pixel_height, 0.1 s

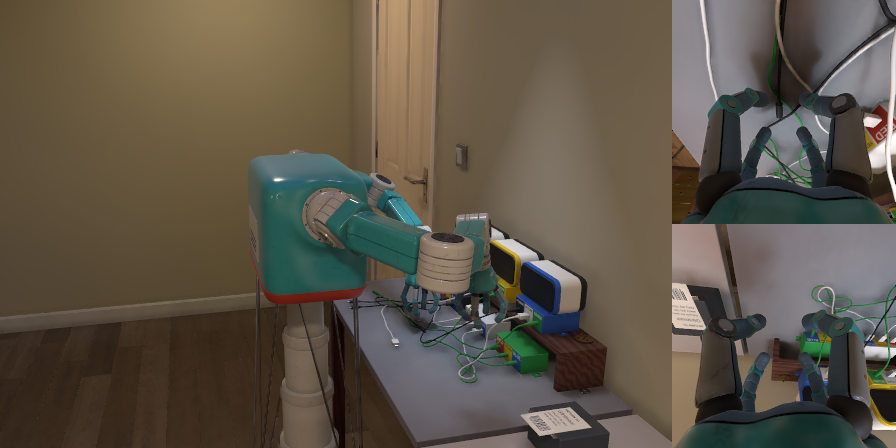R 325 601 1347, 15 99 6, 42 -12 90, 55, tips 0 -34 123, 34 0 123, 0 34 123, -34 0 123. L 241 758 1759, 4 99 -11, 39 8 92, 48, tips 0 31 123, 31 0 123, 0 -31 123, -31 0 123. Base. Camera 816, 0 27 96, 100 1 0

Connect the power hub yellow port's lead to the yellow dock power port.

R481316215t500499500i500500500m500500500r500500500 L419309053500501500499t500500500i500500500m500500500r500500500 B500500500
